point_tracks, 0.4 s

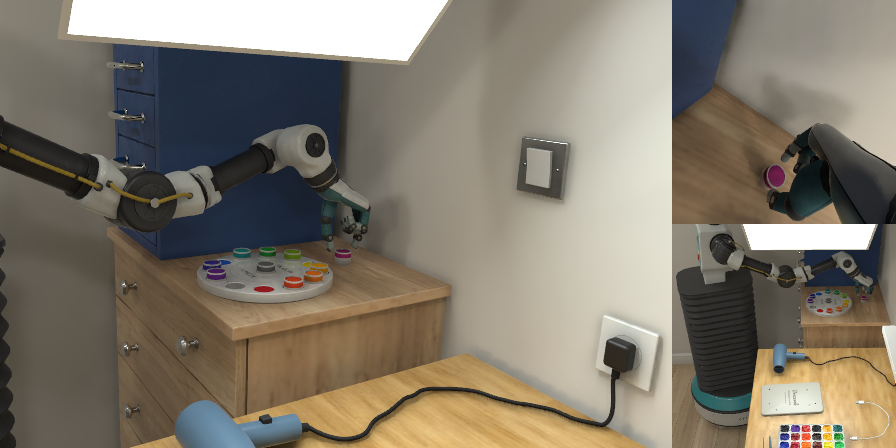R 14 37 1285, -5 97 24, 86 -8 50, 24, tips 15 20 124, 15 74 126, 6 44 74, -10 40 66, -21 39 60. Base. Camera 377, 5 -97 -23
0: (345.3, 181.8, 1.257)
1: (332.4, 242.9, 1.274)
2: (351.6, 240.9, 1.296)
3: (0.015, 0.020, 0.124)
4: (0.015, 0.074, 0.126)
5: (0.006, 0.044, 0.074)
6: (-0.010, 0.040, 0.066)
7: (-0.021, 0.039, 0.060)
base: (0.000, 0.000, 0.000)

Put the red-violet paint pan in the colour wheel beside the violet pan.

0: (345.2, 189.3, 1.260)
1: (335.0, 249.9, 1.281)
2: (348.9, 248.3, 1.297)
3: (0.016, 0.029, 0.123)
4: (0.016, 0.063, 0.123)
5: (0.006, 0.044, 0.072)
6: (-0.010, 0.040, 0.064)
7: (-0.021, 0.039, 0.058)
